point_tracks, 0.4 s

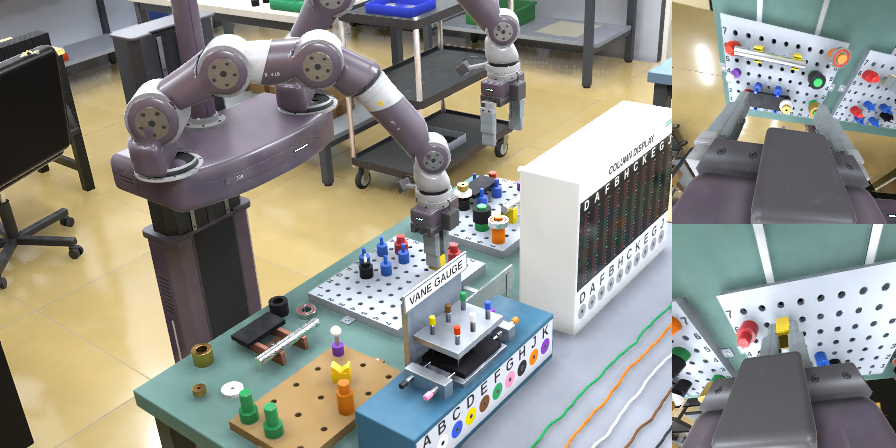R 199 67 1667, 10 89 45, -66 40 -64, 16. L 354 -196 1793, 9 89 45, -67 39 -63, 94. Base. Camera 892, -10 -89 -46
0: (433.3, 202.3, 1.613)
1: (441.4, 253.0, 1.679)
2: (430.7, 260.8, 1.656)
10: (501.8, 76.1, 1.739)
11: (487.0, 139.6, 1.757)
12: (516.3, 122.2, 1.829)
base: (0.000, 0.000, 0.000)

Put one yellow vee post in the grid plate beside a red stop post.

0: (433.3, 206.1, 1.616)
1: (439.2, 258.3, 1.677)
2: (433.3, 262.7, 1.664)
10: (501.7, 76.2, 1.739)
11: (487.0, 139.7, 1.757)
12: (516.3, 122.2, 1.829)
